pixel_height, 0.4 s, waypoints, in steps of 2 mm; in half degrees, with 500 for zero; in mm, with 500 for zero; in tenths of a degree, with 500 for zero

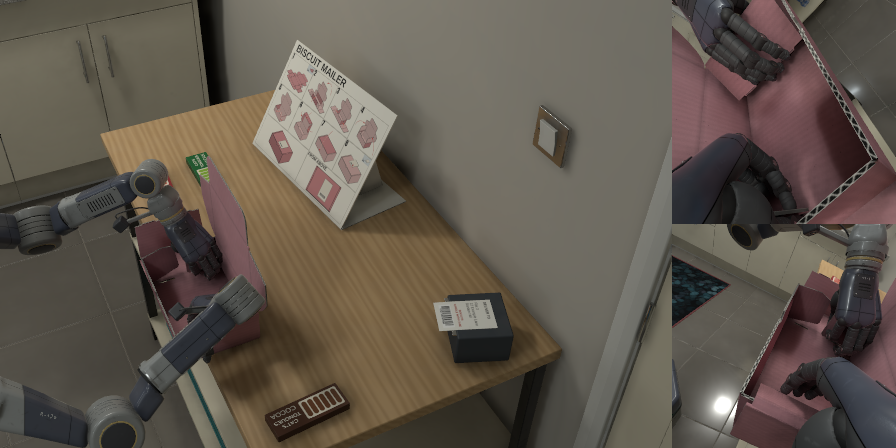R -270 1238 1092, -21 97 -9, -39 0 92, 79, tips 15 2 124, 21 91 125, 4 99 125, -12 103 121, -28 105 102. L -309 1257 1311, 9 97 24, -63 -13 76, 12, tips 14 -27 126, 20 -39 112, 3 -70 123, -12 -73 122, -28 -74 109. Base. Camera 2092, 0 65 76, 100 0 0

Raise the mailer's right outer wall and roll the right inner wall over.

R201338426499498502493t500509500i500502500m500500500r500500500l500500500 L196274409499500502488t504492499i500503498m501498502r500500500l500500500 B500500500
